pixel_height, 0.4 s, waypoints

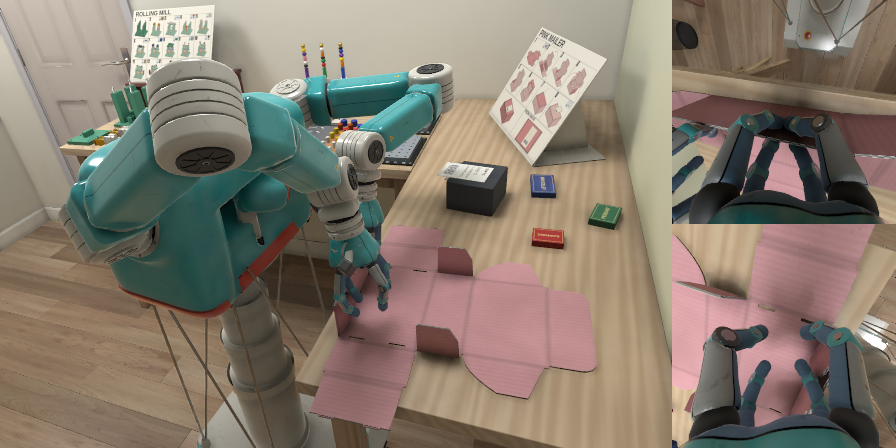R -6 540 625, 18 96 -20, -64 27 72, 45, tips 0 -32 123, 32 0 123, 0 27 122, -31 0 123. L -15 552 750, -9 96 -26, -46 19 87, 1, tips 0 9 121, 10 0 121, 0 -5 122, -6 0 122. Base. Camera 609, -6 52 85, 99 11 0

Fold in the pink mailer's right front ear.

R372302070500500500511t500501500i500500500m500511502r500500500 L362265046501499500499t500481487i473500479m500530474r530500474 B500500500
